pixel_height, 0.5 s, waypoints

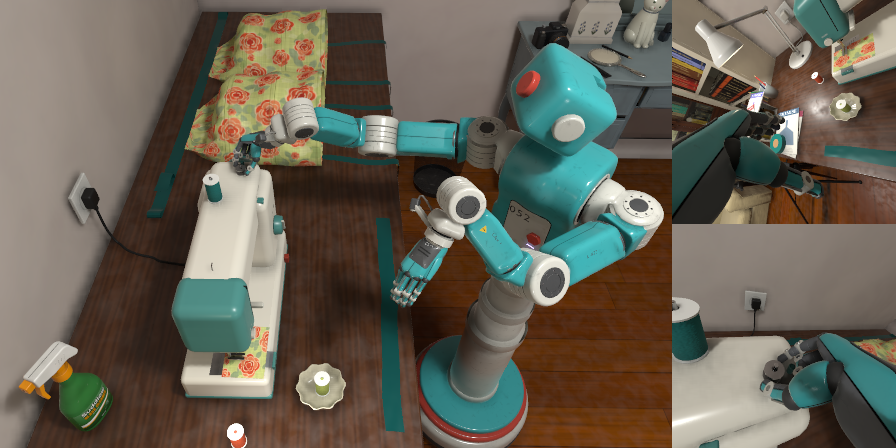R -185 685 769, -40 81 -42, -73 -2 68, 14, tips 10 15 82, 10 48 83, 4 29 42, -6 27 38, -14 28 34. L 123 684 488, 0 100 0, 72 0 70, 63, tips 10 8 81, 14 -69 82, 3 -70 83, -8 -70 80, -19 -69 68. Camera 987, 0 74 67, 100 0 0

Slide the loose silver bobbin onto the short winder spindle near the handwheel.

R244161315500500500508t500494500i500505499m500500506r500500506l501499505 L410282303500500500500
